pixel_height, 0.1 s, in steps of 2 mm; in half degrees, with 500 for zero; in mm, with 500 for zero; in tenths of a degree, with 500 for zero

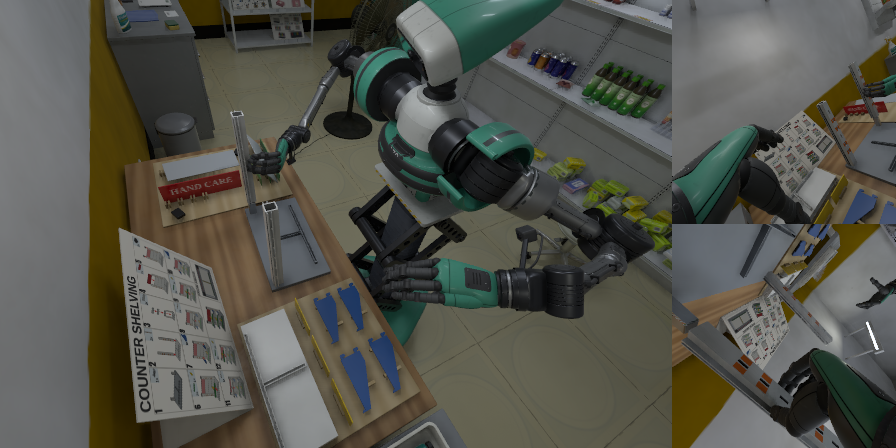R -207 618 759, -90 -8 -42, 42 9 -90, 20, tips 14 24 124, 19 59 126, 4 59 126, -13 57 122, -28 55 109. L 186 485 288, -49 85 21, 86 51 -6, 96, tips 15 12 123, 21 -106 124, 4 -106 125, -13 -107 122, -28 -104 102. Base. Camera 1582, 7 75 66, 100 -9 0

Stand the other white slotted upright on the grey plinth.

R250167478500500500485t499535486i501477490m500493497r501493497l500500500 L413284549
